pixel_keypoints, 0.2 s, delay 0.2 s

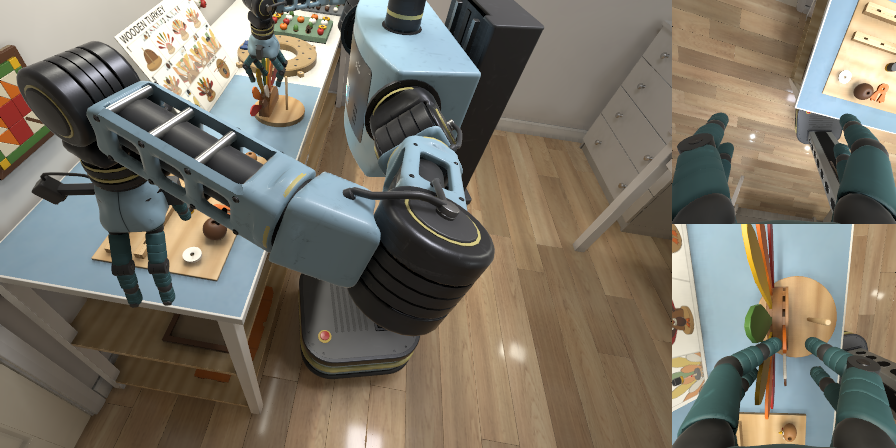R -206 -441 1078, -8 50 86, 98 17 -1, 23, tips 19 -10 131, 19 30 131, -19 38 131, -19 -38 131. L -227 35 469, -8 65 75, -11 -76 64, 112, tips 19 66 131, 19 -66 131, -19 -66 131, -19 66 131. Base. Camera 1468, 8 -65 -75

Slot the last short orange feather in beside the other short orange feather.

R421192436417253443435258442t500500500m500500500r500500500 B500500500
